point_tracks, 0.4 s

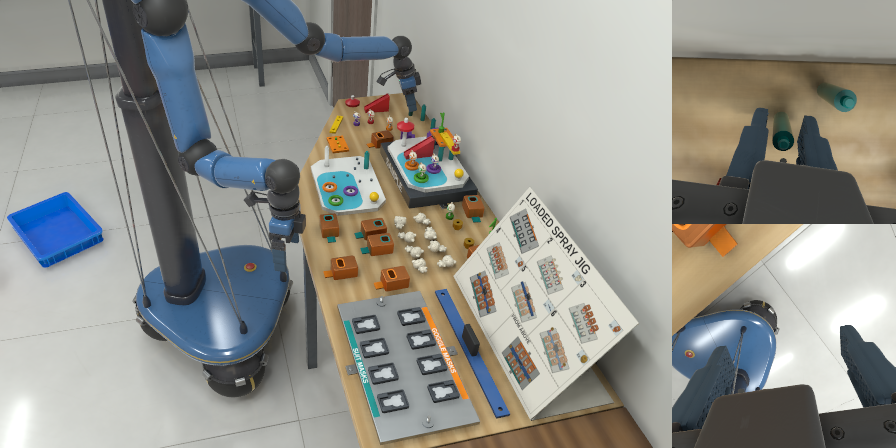R -118 67 1456, -1 77 64, -23 62 -75, 94. L 268 -421 2140, 24 73 64, 8 64 -76, 29. Base. Camera 1894, 1 -76 -64
0: (283.8, 212.1, 1.378)
1: (292.6, 235.7, 1.498)
2: (278.9, 266.9, 1.413)
10: (404.8, 74.2, 2.063)
11: (411.7, 107.7, 2.121)
12: (409.4, 100.9, 2.158)
base: (0.000, 0.000, 0.000)

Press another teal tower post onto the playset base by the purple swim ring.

0: (283.8, 212.1, 1.379)
1: (292.7, 235.7, 1.498)
2: (278.9, 266.9, 1.413)
10: (404.8, 74.2, 2.064)
11: (411.1, 105.7, 2.132)
12: (410.1, 102.9, 2.148)
